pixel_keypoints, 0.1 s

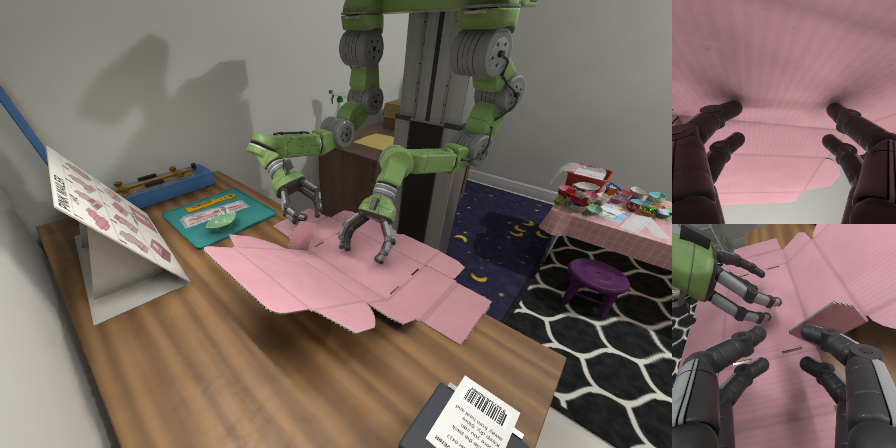R -71 -26 833, 57 79 -24, -79 45 -42, 32, tips 18 -24 147, 18 24 147, -18 24 147, -18 -24 147. L 67 70 779, -36 93 -9, 85 28 -45, 81, tips 18 49 147, 18 -48 146, -18 -49 147, -18 50 147. Base. Camera 1287, -1 -84 -54

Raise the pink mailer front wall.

R453433504483478515466490501t500500500i500500500m500501500r500500500 L542485510542557518512541509t503502500i500507502m500498500r500502500 B500500500
